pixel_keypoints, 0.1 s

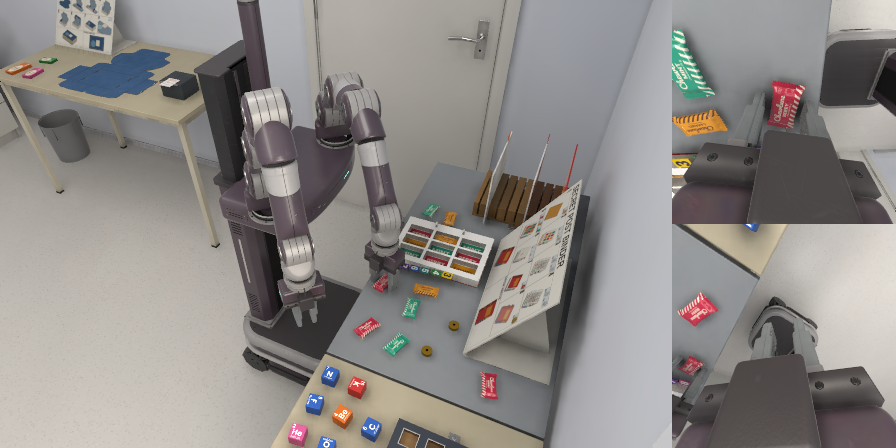R -71 217 1165, 5 75 66, -95 24 -20, 24. L 128 152 1335, 4 75 66, -77 -40 50, 46. Base. Camera 1016, -5 -75 -66

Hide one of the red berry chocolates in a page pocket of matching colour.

R464586500 L547535500 B500500500
